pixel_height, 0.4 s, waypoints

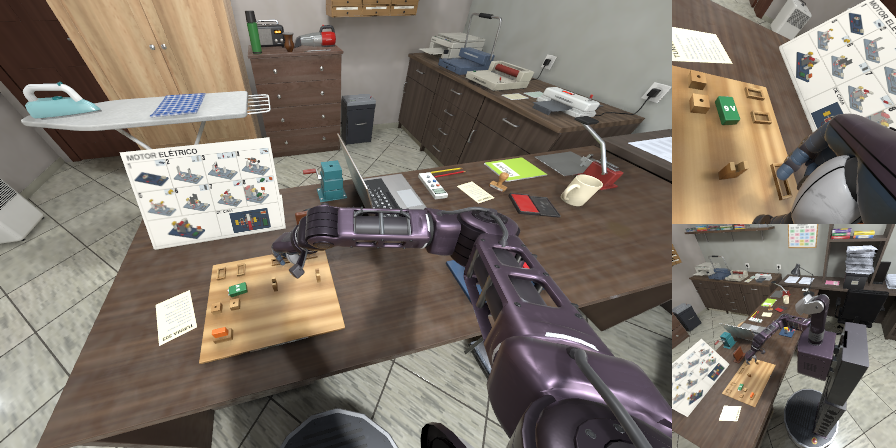R -110 479 326, -1 100 -1, -85 0 52, 20, tips 13 16 104, 13 61 106, 6 36 62, -8 34 55, -18 33 50. Base. Head -13 46. Camera 614, 0 72 70, 100 0 0

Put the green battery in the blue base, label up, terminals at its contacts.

R289265135500500500499t500500500i500500500m500500500r500500500l499500499 B488545513
